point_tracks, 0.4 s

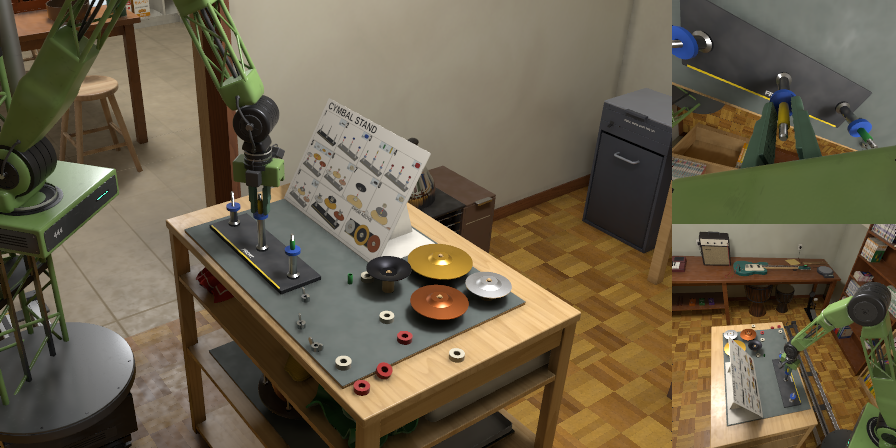R -180 -26 1883, -1 87 50, 96 14 -23, 20. Base. Camera 1805, 0 -87 -50
0: (257.6, 166.8, 1.823)
1: (251.9, 211.0, 1.888)
2: (267.6, 213.3, 1.878)
base: (0.000, 0.000, 0.000)

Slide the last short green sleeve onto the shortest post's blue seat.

0: (258.4, 142.6, 1.788)
1: (251.8, 188.3, 1.853)
2: (269.4, 190.8, 1.843)
